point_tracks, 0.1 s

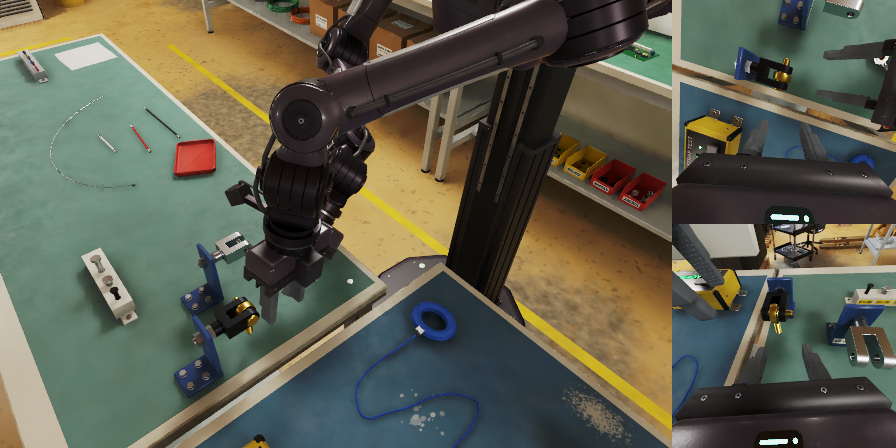R -98 91 778, -52 85 -6, -76 -43 48, 50. L -73 110 660, -15 75 64, 63 -43 65, 45. Base. Camera 685, 0 -72 -69
0: (313.8, 216.4, 0.784)
1: (290.9, 289.2, 0.761)
2: (261.0, 268.3, 0.795)
10: (289.6, 238.5, 0.583)
11: (298.3, 289.3, 0.681)
12: (265.4, 314.5, 0.639)
base: (0.000, 0.000, 0.000)

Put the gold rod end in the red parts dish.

0: (309.8, 233.6, 0.784)
1: (284.0, 305.7, 0.750)
2: (253.4, 283.9, 0.783)
10: (270.7, 240.8, 0.596)
11: (282.6, 293.1, 0.691)
12: (244.5, 312.9, 0.653)
